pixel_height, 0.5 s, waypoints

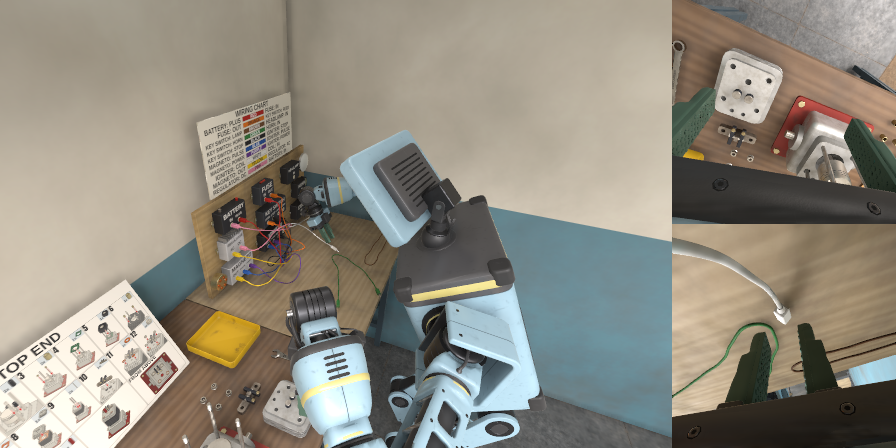R 2 809 1214, 46 87 -17, 47 -8 88, 25. L -25 642 426, 0 100 0, -19 0 -98, 110. Base. Camera 870, 2 52 85, 100 -4 0

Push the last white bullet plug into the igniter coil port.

R331243035520503478496 L311381229 B500500500
